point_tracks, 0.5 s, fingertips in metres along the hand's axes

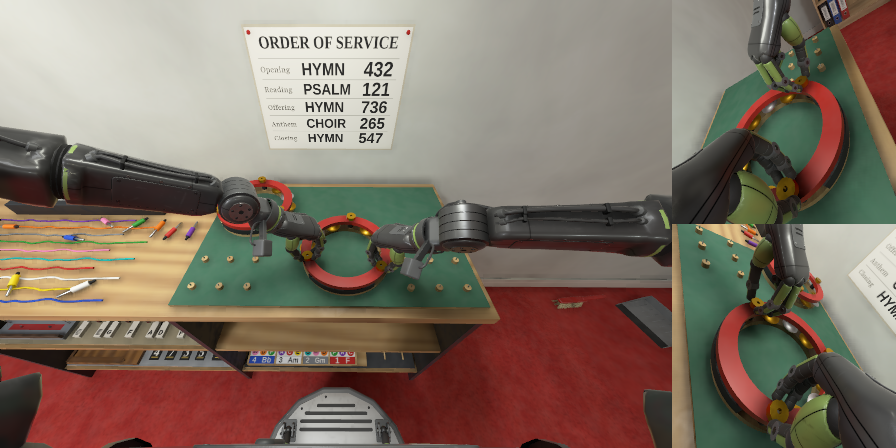R 110 95 531, -1 70 72, -70 -52 50, 17, tips 15 32 124, 25 64 125, 6 62 125, -10 43 56, -22 42 51. L -71 77 551, -1 70 71, -92 27 -28, 17, tips 16 -31 124, 24 -62 125, 6 -64 124, -10 -43 56, -22 -42 50. Base. Head 0 46. Camera 518, 0 -70 -72
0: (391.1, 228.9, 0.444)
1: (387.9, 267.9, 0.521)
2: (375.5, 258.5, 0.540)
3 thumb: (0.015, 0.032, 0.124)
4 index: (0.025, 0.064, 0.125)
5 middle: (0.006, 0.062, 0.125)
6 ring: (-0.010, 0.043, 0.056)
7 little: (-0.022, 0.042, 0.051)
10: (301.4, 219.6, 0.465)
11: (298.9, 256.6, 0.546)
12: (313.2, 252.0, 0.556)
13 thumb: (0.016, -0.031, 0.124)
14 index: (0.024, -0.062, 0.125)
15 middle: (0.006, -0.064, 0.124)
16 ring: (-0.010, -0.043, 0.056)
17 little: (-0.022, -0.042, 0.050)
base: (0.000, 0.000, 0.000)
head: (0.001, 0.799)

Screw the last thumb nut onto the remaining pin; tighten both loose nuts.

0: (390.6, 228.8, 0.445)
1: (384.9, 265.9, 0.526)
2: (377.6, 260.4, 0.536)
3 thumb: (0.020, 0.061, 0.112)
4 index: (0.022, 0.048, 0.119)
5 middle: (0.005, 0.048, 0.118)
7 little: (-0.021, 0.041, 0.052)
10: (300.8, 219.2, 0.467)
11: (301.7, 253.2, 0.554)
12: (309.9, 255.0, 0.551)
13 thumb: (0.016, -0.058, 0.113)
14 index: (0.022, -0.049, 0.121)
15 middle: (0.006, -0.054, 0.120)
16 ring: (-0.011, -0.042, 0.057)
17 little: (-0.021, -0.041, 0.051)
